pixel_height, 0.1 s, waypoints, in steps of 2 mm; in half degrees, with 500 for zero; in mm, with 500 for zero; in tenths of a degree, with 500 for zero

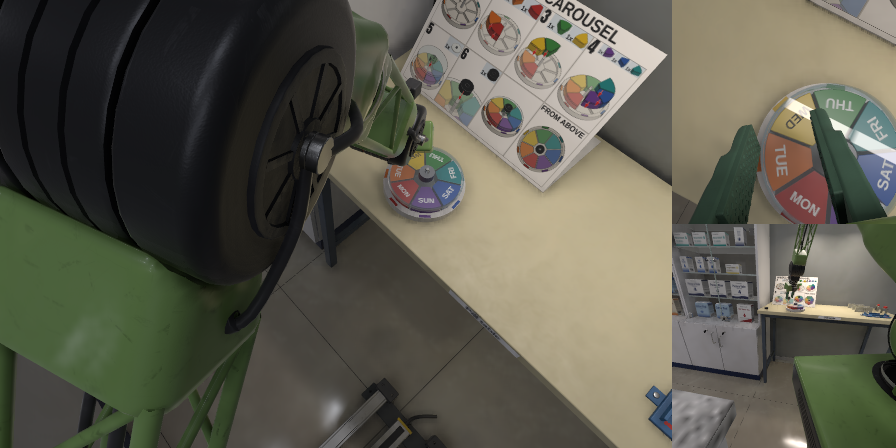R 110 700 516, 24 83 50, 97 -18 -16, 40. Base. Camera 1596, -3 90 44, 100 3 0

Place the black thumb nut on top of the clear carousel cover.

R374131443470449490500 B500500499
